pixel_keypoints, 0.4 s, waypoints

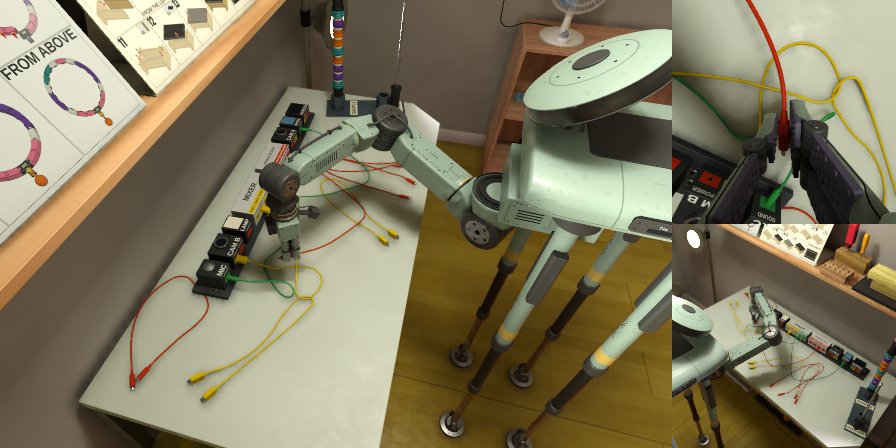R -119 75 1122, 2 68 73, 32 69 -65, 10. Base. Camera 984, -1 -68 -73

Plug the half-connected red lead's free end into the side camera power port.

R412491531420533526417540532 B500500500
